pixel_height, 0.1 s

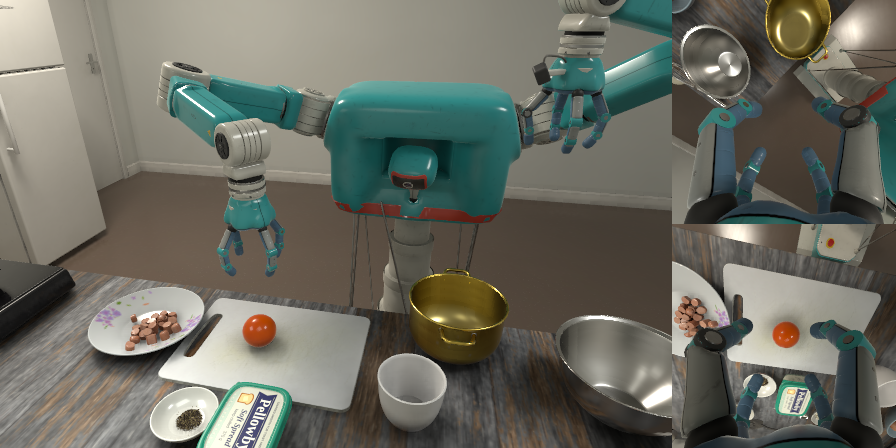R -146 385 666, 0 100 0, 68 0 -74, 83, tips 0 -51 123, 45 0 123, 0 45 123, -45 0 123. L 366 175 693, 0 100 -1, -98 0 22, 74, tips 0 47 124, 40 0 124, 0 -40 124, -40 0 124. Camera 551, 0 43 90, 100 0 0

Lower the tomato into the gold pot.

R254280135499511499501t500502500i504500500m500504500r496500500 L577138376500500500482t500492500i488500500m500512500r512500500
